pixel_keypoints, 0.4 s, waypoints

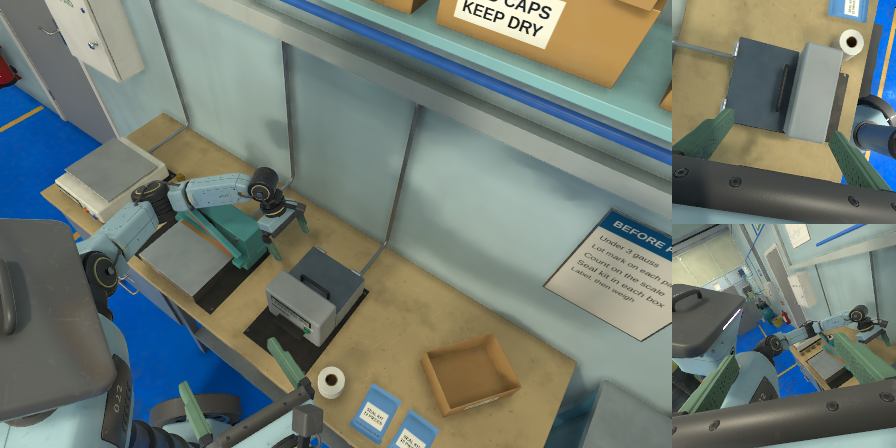R -131 186 551, -58 -59 56, 80 -31 51, 110. L -126 53 1228, 28 74 61, -59 64 -50, 110. Camera 2078, 3 -59 -81

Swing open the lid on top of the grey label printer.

R445839500 L443486509447548516467517500
